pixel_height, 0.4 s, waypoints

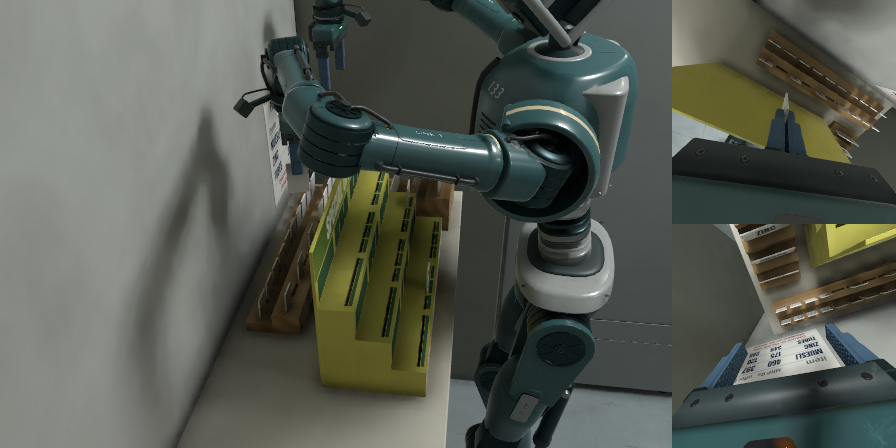R -39 575 1461, 1 100 0, -27 0 -96, 110. L -105 601 1087, -1 100 0, -11 0 99, 2. Base. Camera 922, -3 56 83, 100 6 0

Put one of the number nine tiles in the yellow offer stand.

R332073347 L323132383499567499498 B500500500
